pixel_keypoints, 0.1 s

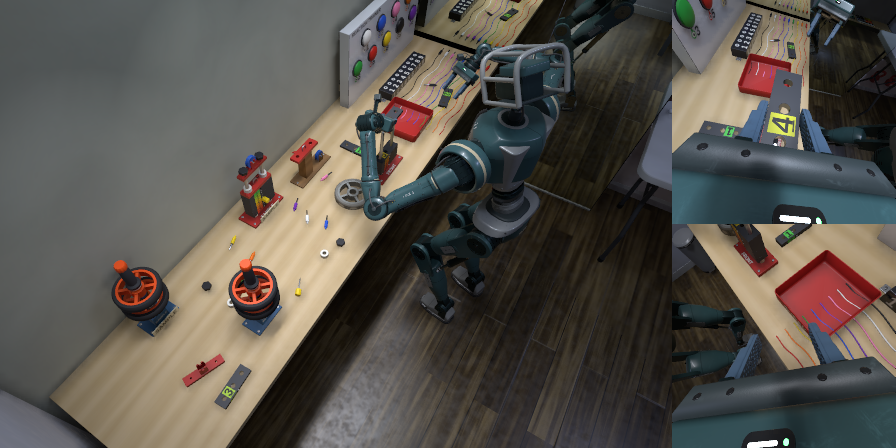R 506 -584 2046, -57 72 40, -52 -69 50, 66. L 205 -410 1809, 46 -26 85, 84 43 -32, 44. Base. Camera 1521, -1 -59 -81

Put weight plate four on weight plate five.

R631267500 L538351509556351509544343507
